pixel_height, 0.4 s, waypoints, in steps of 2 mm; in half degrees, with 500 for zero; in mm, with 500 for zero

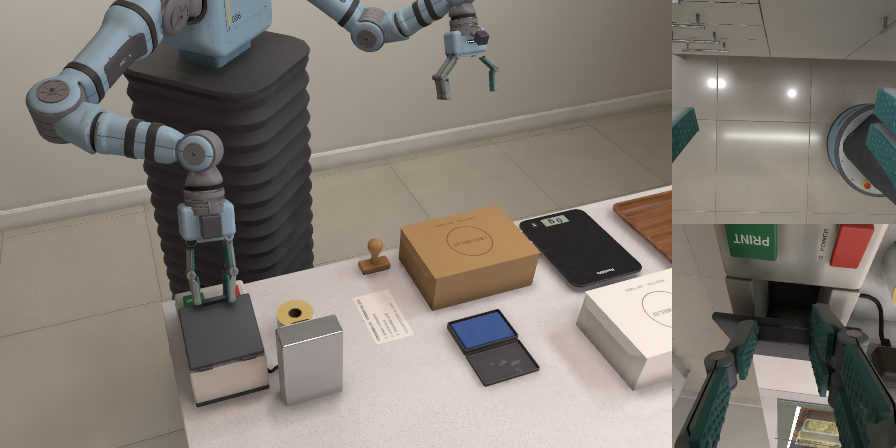R -202 748 765, 4 91 -42, 93 12 35, 40. L 312 696 1359, 13 91 -39, -93 -2 -36, 120. Camera 1780, 0 62 78, 100 0 0

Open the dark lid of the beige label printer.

R212285529525499509460 L468094542500500500500
